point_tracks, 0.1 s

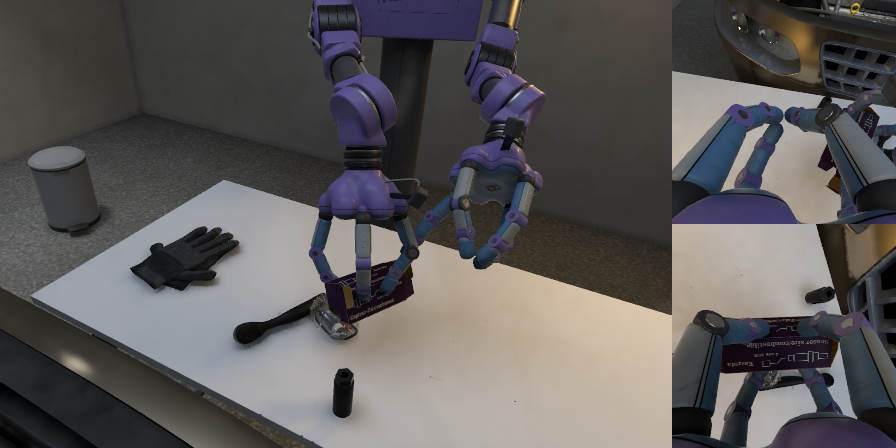R 42 94 751, 1 99 15, -100 0 5, 56, tips 0 -39 178, 37 -1 178, 0 37 178, -37 1 177. L 199 41 674, -33 87 -37, -73 -49 -48, 10, tips 0 15 179, 15 0 179, 0 -15 179, -140 0 161. Camera 623, 4 -85 -53
0: (361.8, 207.0, 0.734)
1: (385.6, 282.1, 0.749)
2: (337.8, 281.8, 0.753)
3: (0.000, -0.039, 0.178)
4: (0.037, -0.001, 0.178)
5: (0.000, 0.037, 0.178)
6: (-0.037, 0.001, 0.177)
10: (492.2, 181.5, 0.718)
11: (468.1, 246.8, 0.667)
12: (480.5, 256.5, 0.682)
13: (0.000, 0.015, 0.179)
14: (0.015, 0.000, 0.179)
15: (0.000, -0.015, 0.179)
16: (-0.140, 0.000, 0.161)

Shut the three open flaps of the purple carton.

0: (362.8, 207.3, 0.733)
1: (381.6, 282.8, 0.748)
2: (343.2, 282.2, 0.752)
3: (0.000, -0.031, 0.175)
4: (0.028, 0.007, 0.175)
5: (0.007, 0.029, 0.175)
6: (-0.029, -0.006, 0.174)
10: (491.7, 183.8, 0.720)
11: (467.1, 248.7, 0.669)
12: (479.5, 258.6, 0.683)
13: (0.000, 0.014, 0.179)
16: (-0.140, 0.000, 0.160)
